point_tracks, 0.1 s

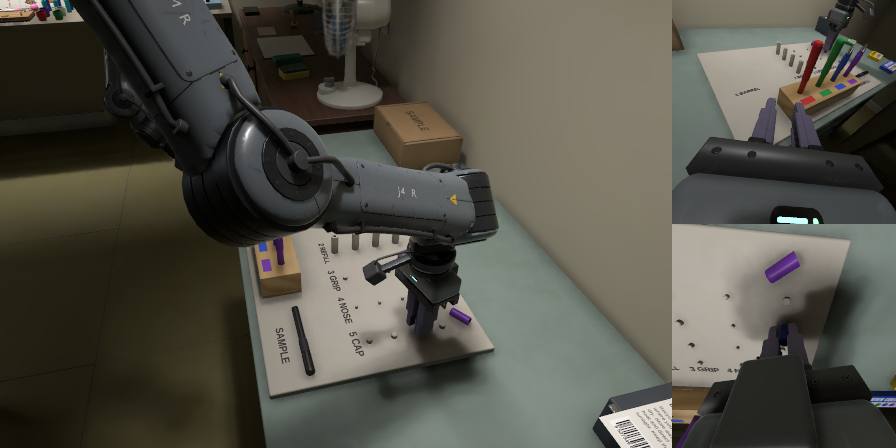R 135 157 780, -1 80 60, 48 53 -70, 14. L -208 -99 1018, 86 50 -10, -40 55 -73, 25. Base. Camera 1409, 0 -80 -60
0: (427.9, 265.0, 0.708)
1: (412.6, 313.6, 0.792)
2: (425.4, 327.8, 0.768)
10: (188.6, 148.0, 1.029)
11: (230.1, 180.9, 1.001)
12: (241.8, 170.7, 1.034)
base: (0.000, 0.000, 0.000)

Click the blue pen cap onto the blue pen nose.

0: (427.9, 264.8, 0.707)
1: (415.2, 316.2, 0.786)
2: (422.8, 324.6, 0.773)
base: (0.000, 0.000, 0.001)
